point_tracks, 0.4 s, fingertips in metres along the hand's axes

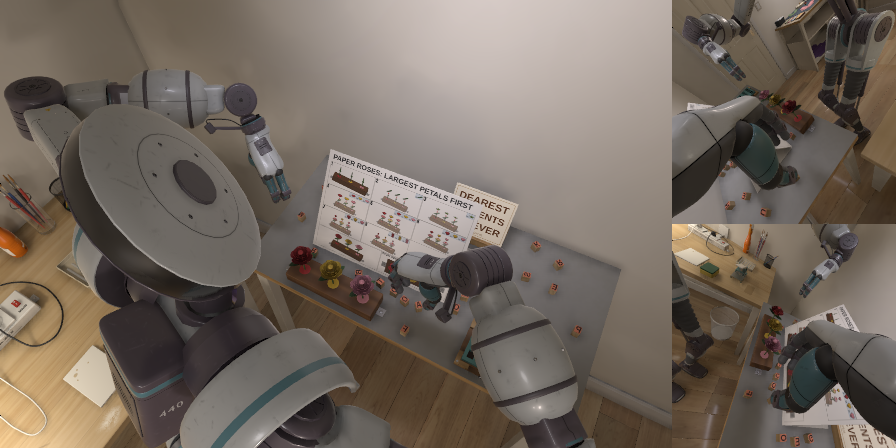R 178 157 1080, 7 57 82, -70 -56 45, 50, tips 21 22 154, 34 93 155, 9 93 155. L -174 -100 1314, 8 56 83, -56 -66 50, 50, tips 22 -23 153, 33 -93 154, 9 -93 154. Base. Camera 1200, -8 -56 -82
0: (417.6, 266.4, 0.982)
1: (426.1, 302.3, 1.065)
2: (402.1, 283.1, 1.096)
3 thumb: (0.021, 0.022, 0.154)
4 index: (0.034, 0.093, 0.155)
5 middle: (0.009, 0.093, 0.155)
10: (262.7, 157.1, 1.215)
11: (265.3, 178.7, 1.331)
12: (278.0, 194.6, 1.296)
13 thumb: (0.022, -0.023, 0.153)
14 index: (0.033, -0.093, 0.154)
15 middle: (0.009, -0.093, 0.154)
base: (0.000, 0.000, 0.000)

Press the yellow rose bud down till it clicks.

done
